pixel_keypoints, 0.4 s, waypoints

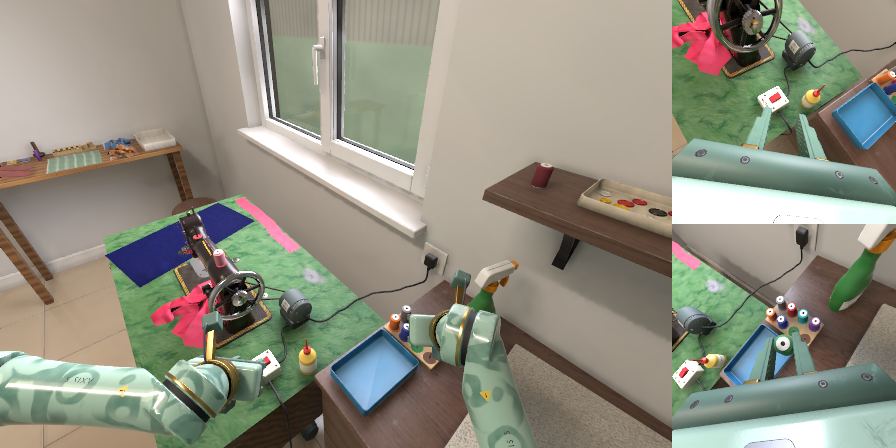R 181 201 594, 3 25 97, 100 4 -4, 24. L -164 260 561, 7 24 97, 99 6 -8, 34. Base. Head 18 34. Camera 1476, 0 -83 -56

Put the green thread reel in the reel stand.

R605684620579671598597673598 L383732500 B500500500 E500501
